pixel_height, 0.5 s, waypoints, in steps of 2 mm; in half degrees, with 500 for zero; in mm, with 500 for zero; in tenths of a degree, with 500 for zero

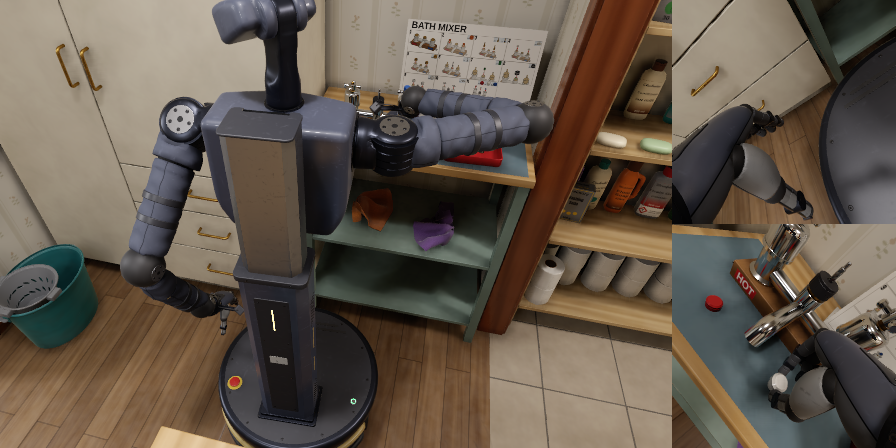R 185 790 1219, 0 100 0, -15 0 99, 10, tips 15 29 124, 15 63 125, 7 44 69, -10 40 61, -21 39 55. L -334 1264 901, 0 100 0, -16 0 -99, 96, tips 15 12 123, 21 -106 124, 4 -106 125, -13 -107 122, -28 -104 102. Base. Camera 1673, 1 68 73, 100 -1 0

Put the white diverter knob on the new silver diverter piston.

R392137448500500500490t501513496i502487496m500500494r500501496l499501496 B500500500
